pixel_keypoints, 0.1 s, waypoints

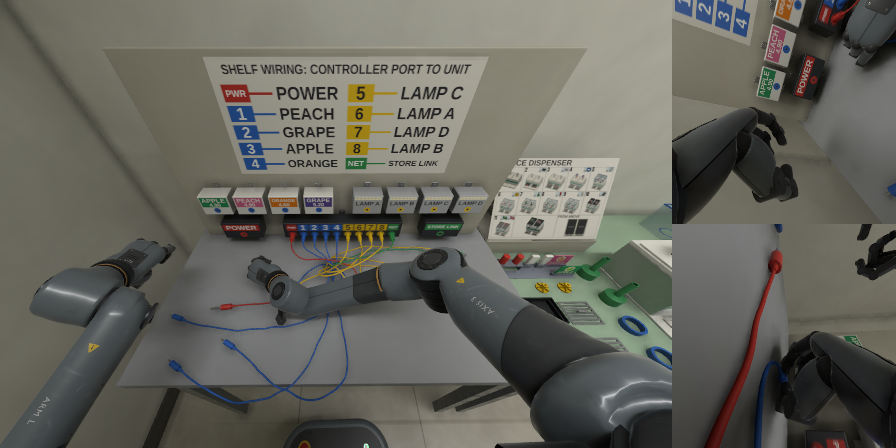R -223 144 733, -2 -8 100, -95 -30 -4, 0, tips 16 34 107, 25 57 109, 6 44 72, -13 40 63. L -449 108 547, -52 38 76, -23 79 -56, 16, tips 18 -24 108, 26 -69 109, 6 -44 75, -13 -41 67. Base. Camera 622, 0 -72 -70

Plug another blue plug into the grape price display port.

R418577489436563491428558491t504519490i498480486m500500496r500500496 L311543502310576497322552505t500500500i500500500m500500500r500500500 B500500500
